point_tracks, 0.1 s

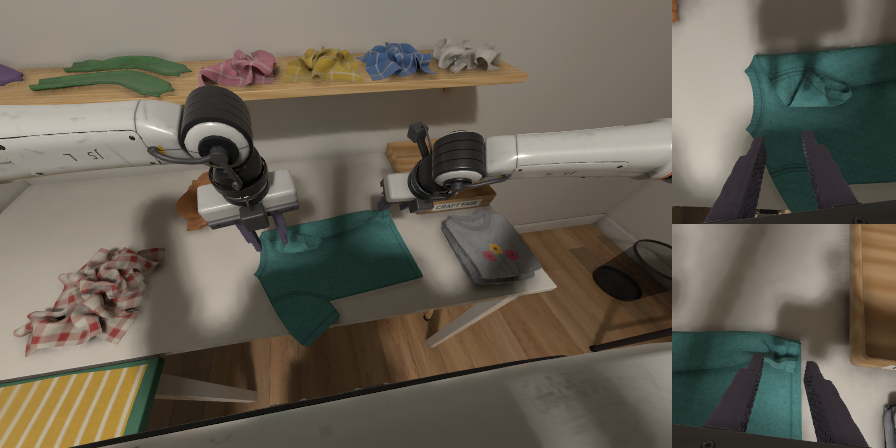R 141 -46 560, -10 16 98, 99 -9 11, 45. L -132 33 451, -5 50 86, 95 -25 20, 40. Base. Head -9 51. Camera 1283, 0 -63 -78
0: (412.1, 190.0, 0.442)
1: (378.6, 205.5, 0.557)
2: (403.7, 203.4, 0.564)
10: (254.1, 205.7, 0.348)
11: (284.5, 235.7, 0.457)
12: (254.4, 243.6, 0.445)
base: (0.000, 0.000, 0.000)
head: (-0.154, 0.887)

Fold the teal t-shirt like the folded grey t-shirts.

0: (414.3, 194.1, 0.435)
1: (381.8, 209.0, 0.550)
2: (406.5, 208.9, 0.555)
10: (258.3, 213.1, 0.343)
11: (287.2, 241.2, 0.453)
12: (257.5, 251.6, 0.438)
